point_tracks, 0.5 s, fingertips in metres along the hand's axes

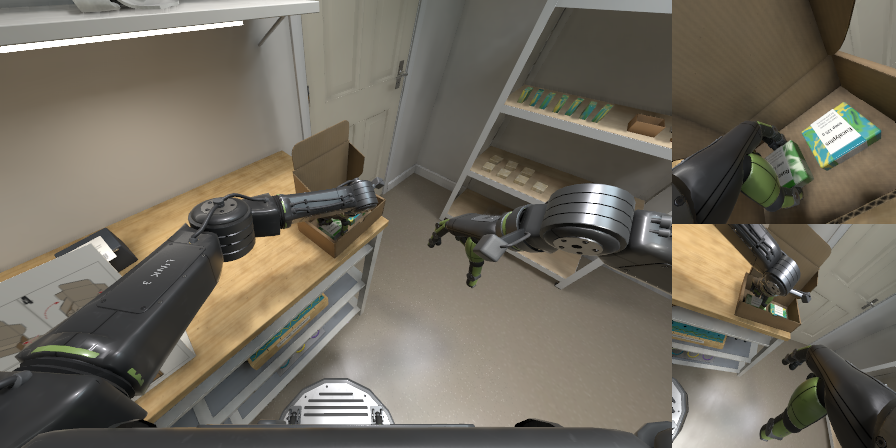R 236 73 455, 3 72 69, -34 -64 69, 91, tips 15 -6 124, 24 100 126, 6 99 125, -10 40 66, -21 40 59. L -7 8 721, 1 67 74, 74 50 -46, 57, tips 16 -10 124, 24 -81 125, 6 -81 125, -10 -43 56, -22 -42 51. Base. Head 0 48. Camera 1423, 0 -67 -74
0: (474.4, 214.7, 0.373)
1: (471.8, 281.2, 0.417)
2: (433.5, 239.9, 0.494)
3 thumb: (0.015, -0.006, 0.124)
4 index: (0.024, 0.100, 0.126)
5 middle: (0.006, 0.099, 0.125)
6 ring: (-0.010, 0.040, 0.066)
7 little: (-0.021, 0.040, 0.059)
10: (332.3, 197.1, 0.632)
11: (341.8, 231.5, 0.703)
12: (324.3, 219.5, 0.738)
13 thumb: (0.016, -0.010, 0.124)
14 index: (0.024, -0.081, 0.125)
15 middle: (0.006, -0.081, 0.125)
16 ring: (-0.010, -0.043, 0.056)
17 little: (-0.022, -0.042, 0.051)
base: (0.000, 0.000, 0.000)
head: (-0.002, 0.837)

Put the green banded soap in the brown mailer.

0: (474.5, 214.6, 0.372)
1: (471.8, 281.0, 0.417)
2: (433.6, 239.9, 0.493)
4 index: (0.023, 0.099, 0.125)
5 middle: (0.006, 0.100, 0.125)
10: (332.2, 197.1, 0.632)
11: (342.6, 232.1, 0.701)
12: (323.5, 219.0, 0.740)
13 thumb: (0.016, -0.005, 0.124)
14 index: (0.024, -0.086, 0.125)
15 middle: (0.006, -0.085, 0.125)
16 ring: (-0.011, -0.042, 0.056)
